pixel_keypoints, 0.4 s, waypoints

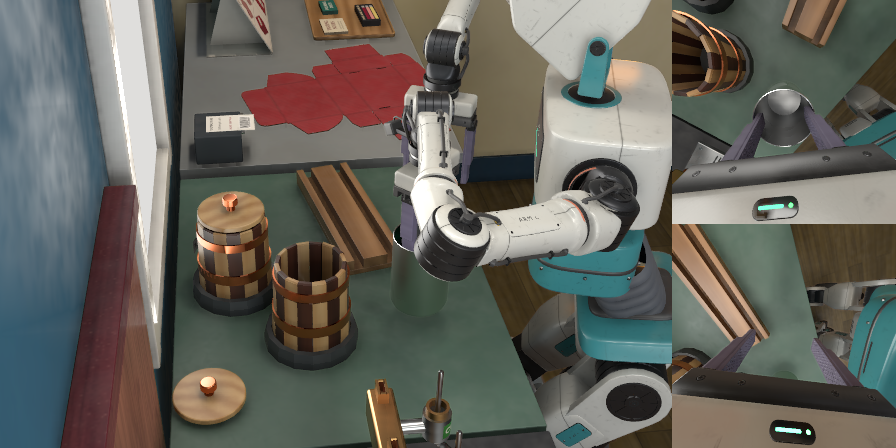R 195 -105 1768, 0 82 57, 94 19 -28, 105. L 153 30 1598, 0 82 57, 64 -44 63, 74. Base. Camera 1130, 0 -82 -57

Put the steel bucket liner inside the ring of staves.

R602338500 L589438500601505501568543499 B502500482
